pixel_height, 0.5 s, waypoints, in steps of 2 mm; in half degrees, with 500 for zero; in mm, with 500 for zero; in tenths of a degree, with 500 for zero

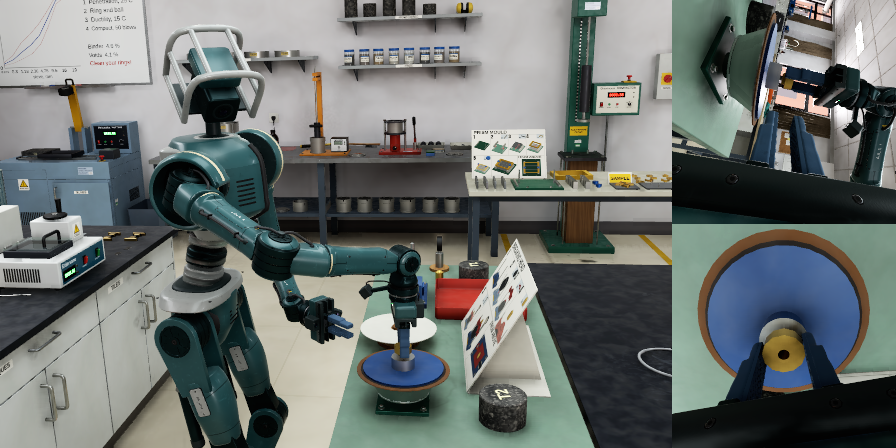R 133 666 1435, 0 100 0, -1 0 100, 38. L 7 676 1567, 66 0 -75, 0 -100 0, 15. Base. Camera 1564, -1 25 97, 100 3 0

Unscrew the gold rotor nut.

R402347449500557500515 L346329444 B500500500
